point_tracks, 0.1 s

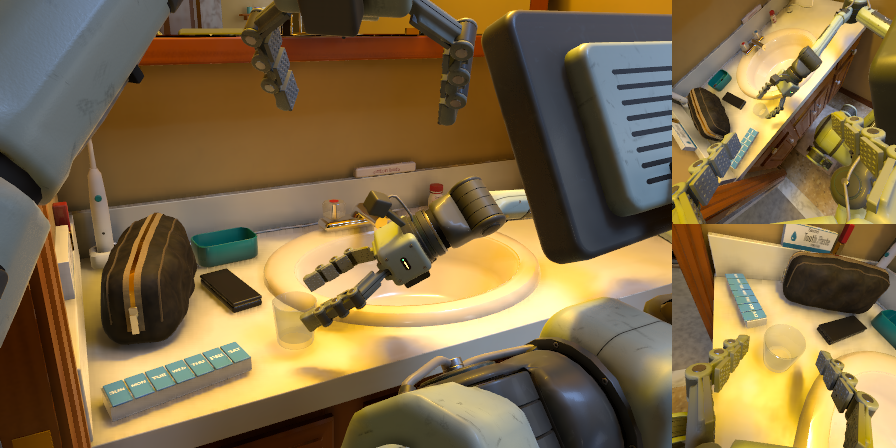R -31 101 732, -85 50 18, -2 -37 93, 92. L 23 -93 435, 14 47 87, 97 13 -23, 116. Camera 397, 0 -94 -33
0: (389.6, 254.5, 0.710)
1: (310.7, 320.7, 0.680)
2: (312.6, 278.9, 0.784)
10: (346.4, -24.5, 0.331)
11: (451.4, 113.8, 0.420)
12: (283.7, 99.2, 0.450)

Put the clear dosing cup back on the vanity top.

0: (413.3, 234.6, 0.700)
1: (334.6, 301.2, 0.671)
2: (333.2, 261.4, 0.774)
10: (347.0, -24.8, 0.330)
11: (451.7, 113.7, 0.420)
12: (284.0, 99.0, 0.450)
